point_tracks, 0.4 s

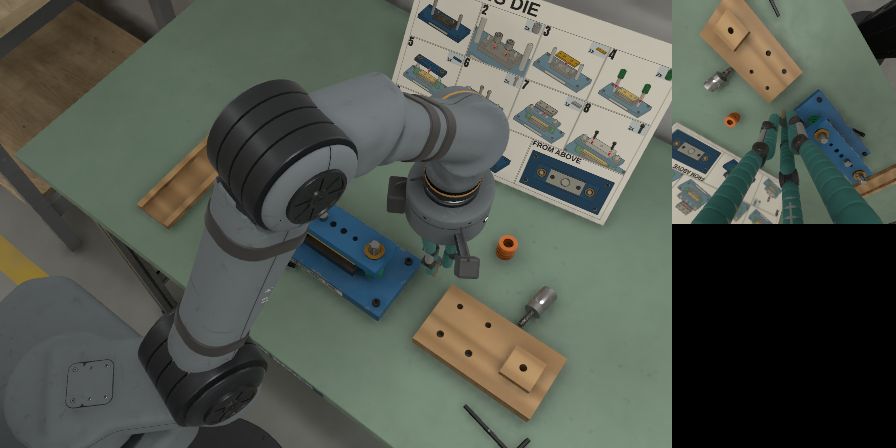R 140 49 911, 5 48 88, -61 71 -35, 14. Camera 970, -4 -48 -88
0: (443.7, 216.0, 0.806)
1: (442.5, 248.9, 0.917)
2: (428.7, 266.8, 0.905)

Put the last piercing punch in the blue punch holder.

0: (382.0, 169.1, 0.794)
1: (384.6, 212.3, 0.902)
2: (376.0, 222.4, 0.895)
